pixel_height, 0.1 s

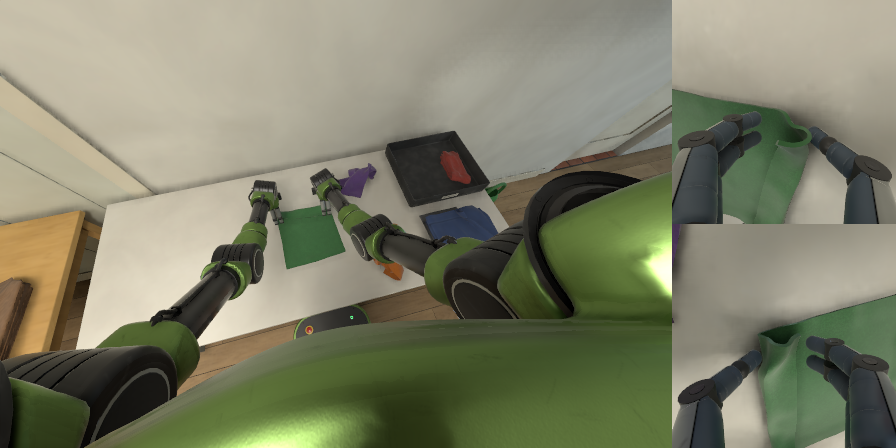R -51 918 530, 6 97 -22, 20 -22 -95, 48, tips 0 -33 145, 12 32 147, -12 32 147. L -266 917 485, 6 97 -22, -30 22 93, 48, tips 0 33 145, 12 -32 146, -12 -32 146. Base. Camera 955, 0 90 44, 100 0 0

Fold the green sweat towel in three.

R324207033507500502491t500505500i500495500m500495500 L278215037508501502492t500496500i500505500m500505500 B500500500
